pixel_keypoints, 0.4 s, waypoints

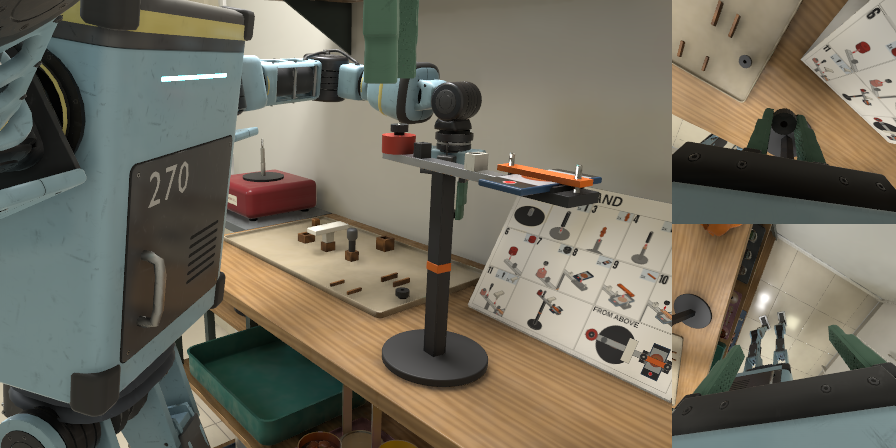R 42 -117 424, 0 96 27, -23 27 -94, 110. L 218 -24 1108, -1 96 28, 86 15 -49, 28. Base. Camera 498, 0 -96 -27

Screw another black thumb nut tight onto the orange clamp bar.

R561080500566261500543262500 L663323377662431385650429377 B500500500
